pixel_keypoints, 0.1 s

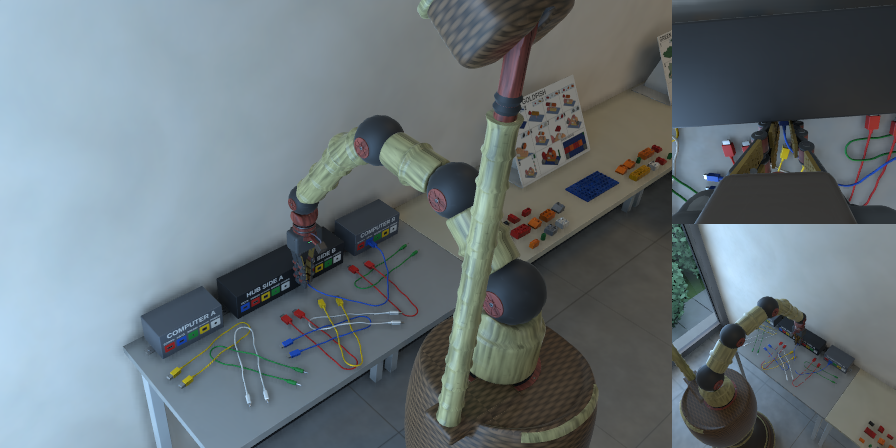R -89 155 2055, -1 80 60, 78 -37 51, 15. Base. Camera 1423, 3 -79 -61

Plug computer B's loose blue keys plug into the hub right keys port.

R469530499465581501472576499 B500500500
